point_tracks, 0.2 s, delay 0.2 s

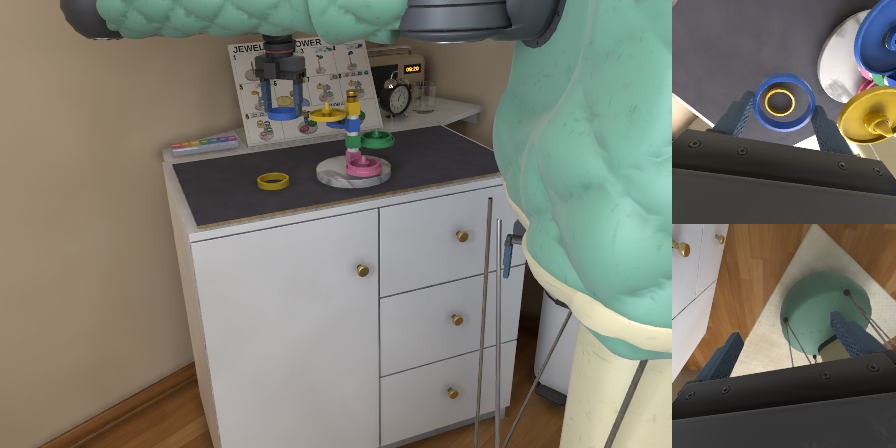R 428 115 1311, -4 96 28, 90 16 -42, 110. L -125 -272 1437, 3 91 42, 88 17 -44, 73. Camera 1329, -3 -91 -42
0: (541.8, 222.9, 1.278)
1: (503.6, 270.6, 1.338)
2: (566.0, 282.5, 1.284)
10: (278.4, 55.4, 1.387)
11: (298.9, 109.3, 1.417)
12: (265.6, 105.8, 1.457)

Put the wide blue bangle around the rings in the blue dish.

0: (541.9, 222.8, 1.278)
1: (503.7, 270.6, 1.339)
2: (566.0, 282.5, 1.285)
10: (313.8, 40.1, 1.421)
11: (332.1, 92.9, 1.452)
12: (300.2, 90.2, 1.490)
